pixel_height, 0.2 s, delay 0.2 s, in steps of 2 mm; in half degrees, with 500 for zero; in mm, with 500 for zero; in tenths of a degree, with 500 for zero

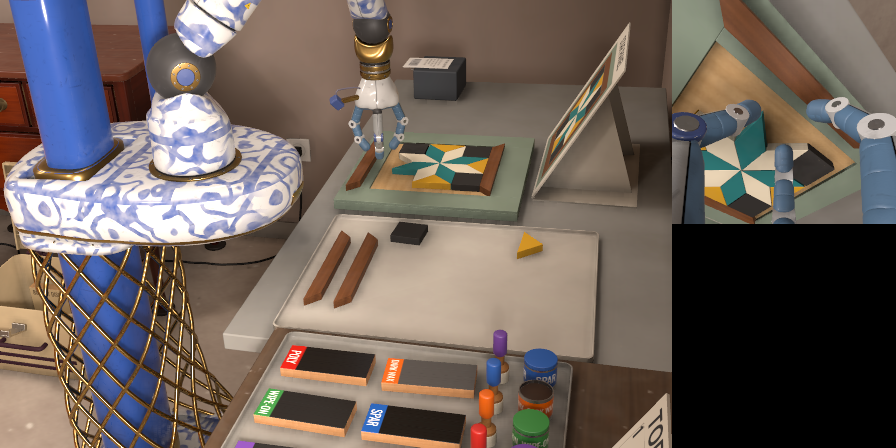R 41 720 1695, 1 100 0, 4 0 100, 45, tips 0 -31 146, 26 15 147, -27 15 147. Base. Camera 1594, -3 46 88, 100 7 0

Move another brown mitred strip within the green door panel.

R365145435501569500501t500501500i500500500m501500499 B500500500
